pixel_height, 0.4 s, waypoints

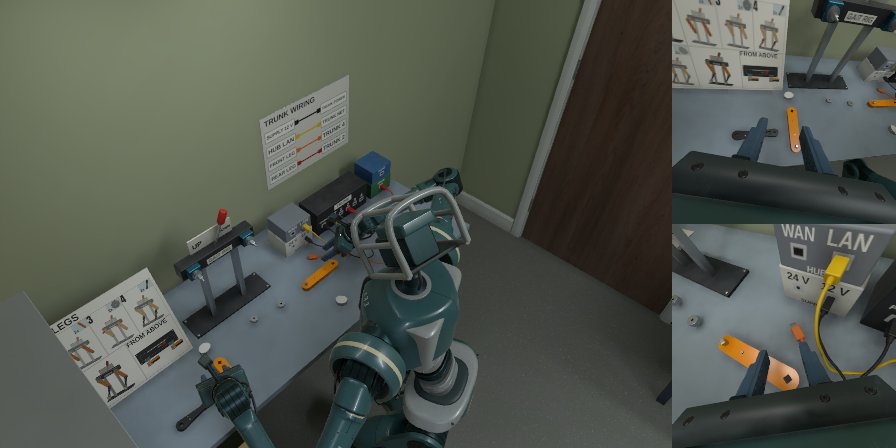R -45 1380 1263, -66 75 5, 8 1 100, 42. L -310 1201 687, -40 63 66, 86 1 51, 45. Base. Camera 1443, 0 70 71, 100 1 0

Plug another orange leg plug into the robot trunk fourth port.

R322251057500500500500
